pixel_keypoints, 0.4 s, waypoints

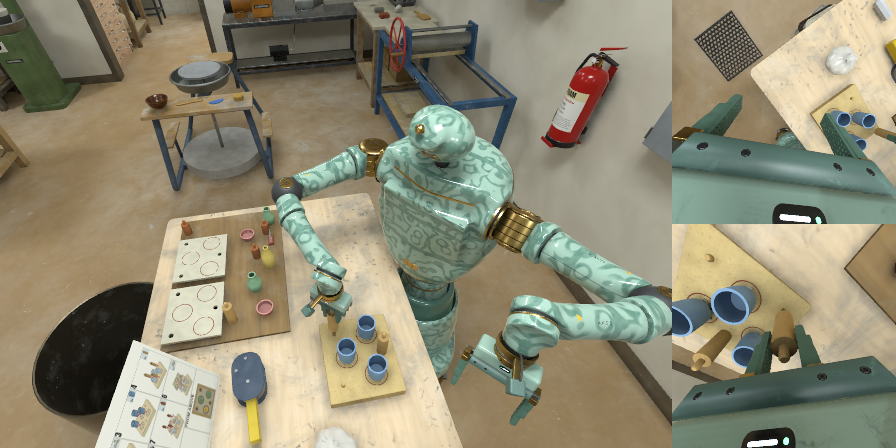R -11 271 1040, 3 70 72, -86 -34 37, 31. L 294 342 694, -19 85 49, -79 -43 44, 110. Base. Camera 1828, -3 -70 -72

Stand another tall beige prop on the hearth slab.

R494609523499644526493640515 L673695498 B500500500
